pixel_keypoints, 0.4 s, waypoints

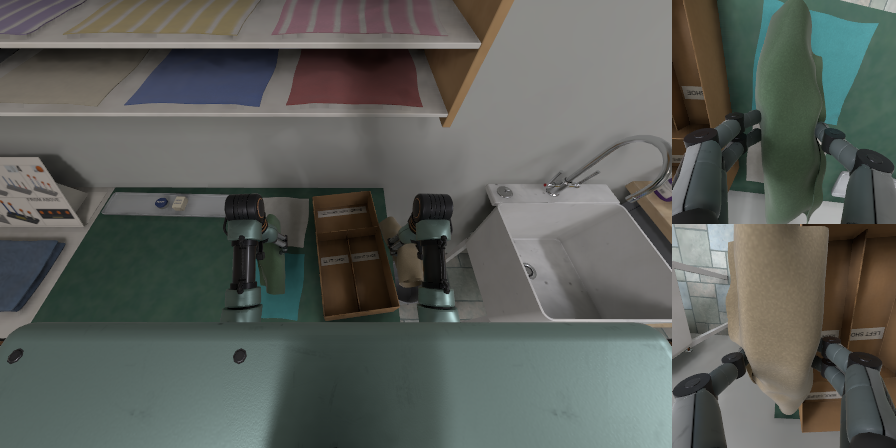R 221 80 722, -1 50 87, -99 10 -6, 56, tips 0 -42 145, 12 30 147, -12 31 147. L -209 81 721, 0 50 87, -99 10 -6, 55, tips 0 41 145, 12 -32 147, -12 -31 147. Base. Head 0 60. Camera 860, 0 -50 -87

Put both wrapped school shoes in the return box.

R579510500576534499557536501t500521496i500483495m500484496 L424509500425537501443534500t500479496i500518495m500516496 B500492500 E499500
